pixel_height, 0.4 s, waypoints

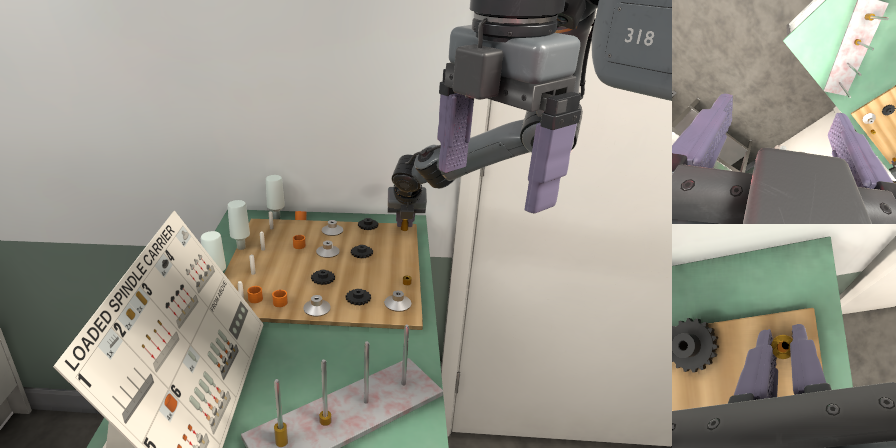R 172 698 1309, 4 87 50, 100 0 -7, 18. L 138 200 460, 0 100 0, -54 0 84, 94. Base. Camera 738, -1 47 88, 100 1 0

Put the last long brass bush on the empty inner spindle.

R404213060500500500491 L493174538 B500500500
